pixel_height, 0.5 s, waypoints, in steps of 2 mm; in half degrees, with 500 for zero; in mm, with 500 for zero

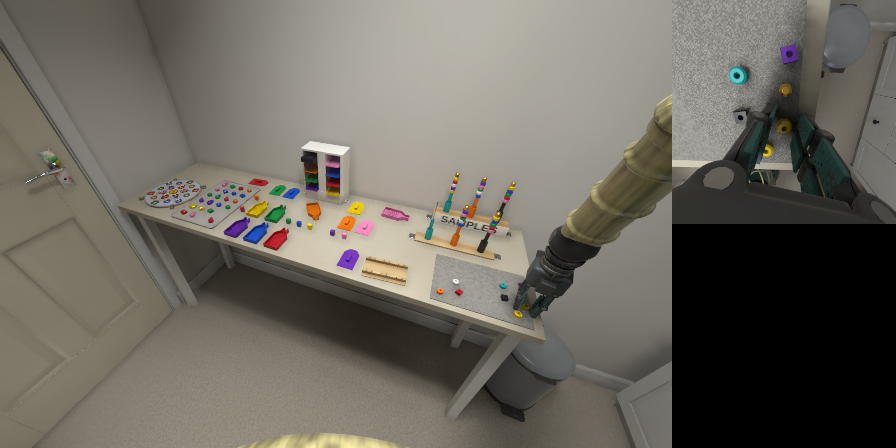R 534 629 441, 0 100 0, 80 0 -60, 30. Camera 1456, 0 62 79, 100 0 0

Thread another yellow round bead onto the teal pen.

R526303413500500500470
